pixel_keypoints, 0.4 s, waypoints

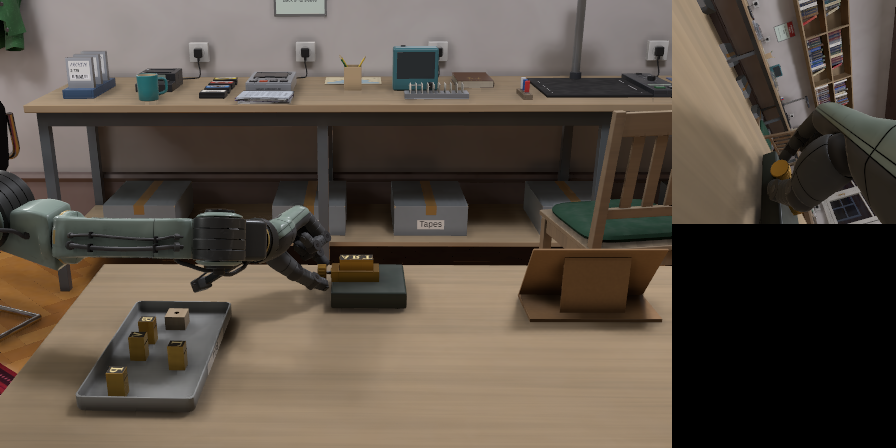R -26 75 1301, 63 57 53, 2 -69 72, 16, tips 19 31 149, 20 80 150, 8 54 76, -13 52 67. Base. Camera 550, -1 -94 -33

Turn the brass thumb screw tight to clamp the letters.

R436488520483576497484556505t500498500i500503500m500499508r500497509 B500500500
